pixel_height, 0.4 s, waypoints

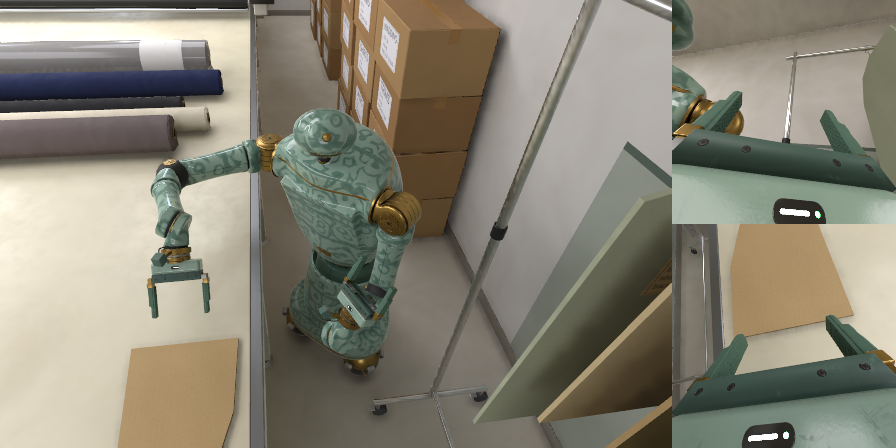R -343 861 619, 11 74 -66, -99 0 -15, 110. L 130 790 683, 41 -87 27, 54 -1 -84, 110. Camera 961, 3 67 74, 100 -4 0

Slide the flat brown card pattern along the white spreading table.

R179345062510501502500 L375275170500500500500
